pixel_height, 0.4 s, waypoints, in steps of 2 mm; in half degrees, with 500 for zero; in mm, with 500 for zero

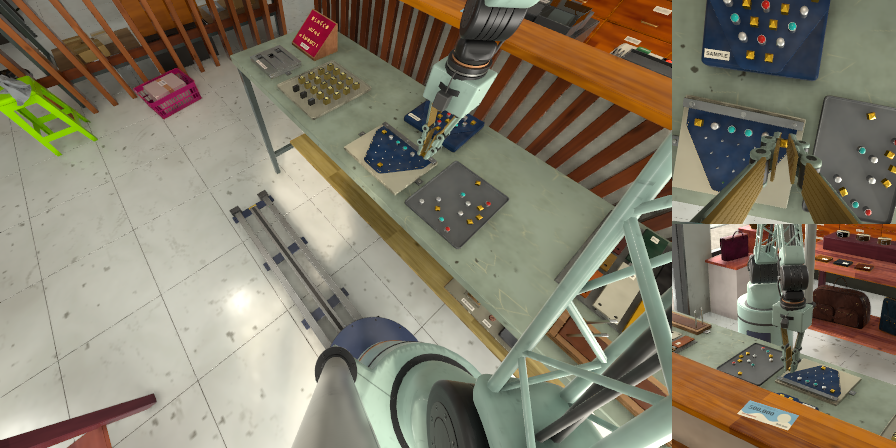R 288 528 532, 0 100 0, 67 -1 -74, 13. Camera 1457, 0 89 45, 100 0 0

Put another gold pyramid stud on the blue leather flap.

R423151457501508500487
